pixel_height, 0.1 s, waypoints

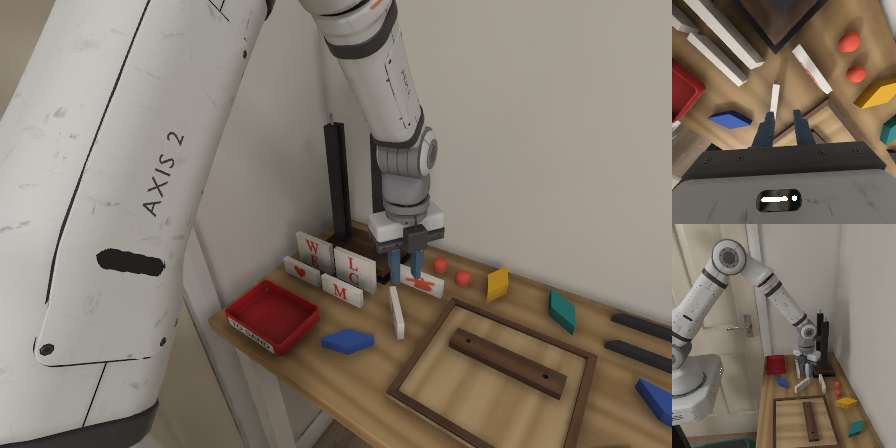R 84 429 497, 1 100 0, 97 -1 26, 26. Base. Camera 526, -5 54 84, 100 8 0

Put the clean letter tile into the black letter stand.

R397287082500526501500 B500500500
